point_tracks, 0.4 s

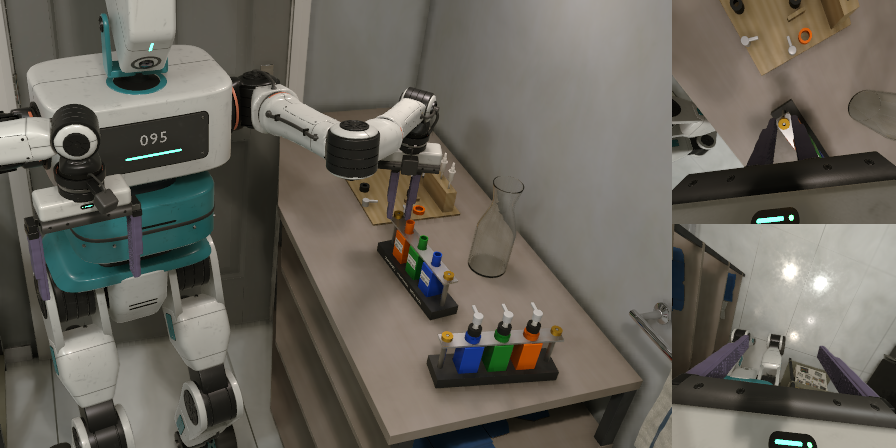R -378 84 1242, -10 81 58, -87 22 -45, 128. L 135 -25 1733, -10 81 58, 100 9 4, 27. Base. Camera 1088, 10 -81 -58
0: (83.3, 214.1, 1.171)
1: (136.7, 265.6, 1.275)
2: (40.4, 289.6, 1.208)
10: (406.2, 163.9, 1.663)
11: (408.7, 212.3, 1.734)
12: (387.1, 210.3, 1.732)
base: (0.000, 0.000, 0.000)

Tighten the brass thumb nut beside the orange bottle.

10: (406.6, 164.1, 1.663)
11: (404.4, 207.2, 1.748)
12: (391.6, 215.7, 1.718)
